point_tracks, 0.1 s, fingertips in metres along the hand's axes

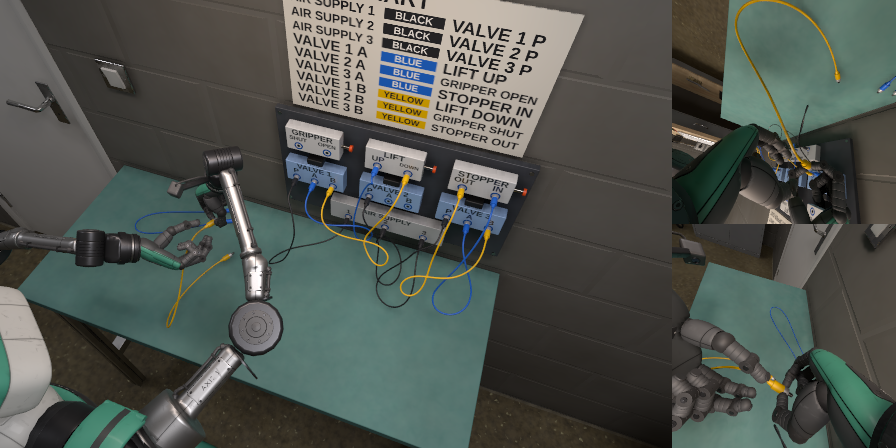R -276 -1 1094, 12 81 58, -63 -39 67, 1, tips 18 34 106, 19 57 107, 7 45 62, -10 43 56, -22 41 51. L -302 19 1047, 72 -57 40, -42 -81 -40, 29, tips 15 -25 124, 23 -68 125, 6 -69 125, -10 -40 66, -21 -39 60. Base. Camera 1104, -1 -59 -80
0: (202.1, 178.2, 1.024)
1: (218.6, 224.5, 1.087)
2: (214.4, 220.9, 1.101)
3 thumb: (0.018, 0.034, 0.106)
4 index: (0.019, 0.057, 0.107)
5 middle: (0.007, 0.045, 0.062)
6 ring: (-0.010, 0.043, 0.056)
7 little: (-0.022, 0.041, 0.051)
10: (151.9, 264.3, 0.999)
11: (193.2, 222.9, 1.037)
12: (204.9, 240.5, 1.057)
13 thumb: (0.015, -0.025, 0.124)
14 index: (0.023, -0.068, 0.125)
15 middle: (0.006, -0.069, 0.125)
16 ring: (-0.010, -0.040, 0.066)
17 little: (-0.021, -0.039, 0.060)
base: (0.000, 0.000, 0.000)

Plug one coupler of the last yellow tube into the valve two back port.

0: (202.5, 178.5, 1.024)
1: (218.8, 224.7, 1.087)
2: (214.8, 221.3, 1.101)
3 thumb: (0.019, 0.043, 0.103)
4 index: (0.021, 0.049, 0.103)
6 ring: (-0.010, 0.043, 0.055)
7 little: (-0.021, 0.041, 0.052)
10: (159.3, 258.4, 1.011)
11: (199.8, 217.7, 1.050)
12: (211.2, 235.2, 1.070)
13 thumb: (0.015, -0.025, 0.125)
15 middle: (0.006, -0.068, 0.125)
16 ring: (-0.010, -0.041, 0.066)
